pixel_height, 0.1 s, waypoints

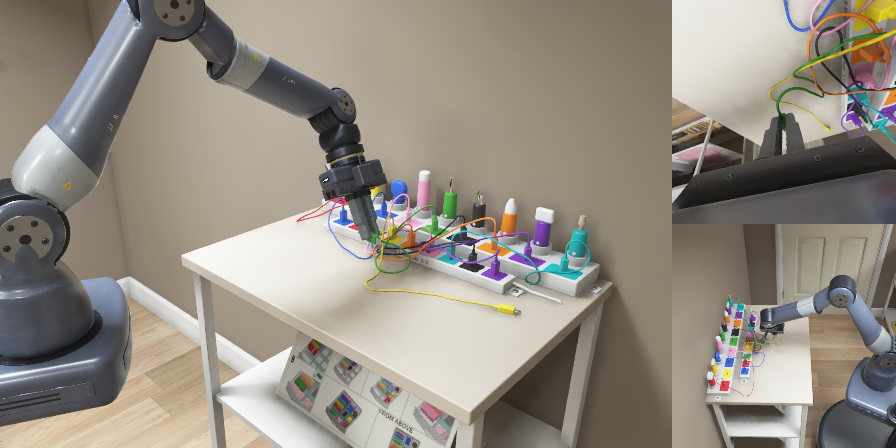R 57 387 931, 29 87 -39, 79 1 61, 9. Base. Camera 481, 0 37 93, 100 0 0

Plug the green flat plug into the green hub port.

R365224102507506505491 B500500500
